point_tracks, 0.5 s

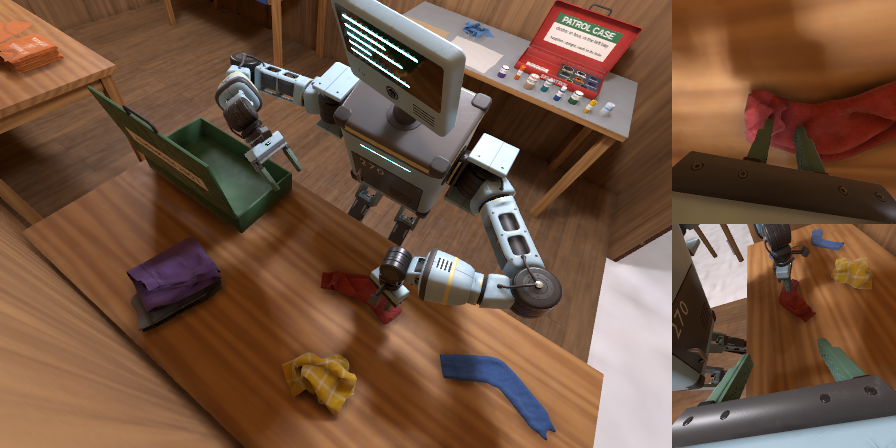R -144 -139 935, 56 77 32, -59 64 -50, 90. L 147 239 980, -4 65 76, -60 -62 50, 30. Base. Camera 941, 11 -58 -81
0: (260.4, 141.3, 0.897)
1: (298.2, 165.7, 0.963)
2: (273.4, 186.7, 0.908)
10: (389.1, 280.6, 0.889)
11: (377.2, 294.4, 0.993)
12: (388.1, 306.5, 0.968)
base: (0.000, 0.000, 0.000)

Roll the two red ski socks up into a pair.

10: (394.6, 282.6, 0.868)
11: (378.2, 292.3, 0.977)
12: (391.0, 307.1, 0.953)
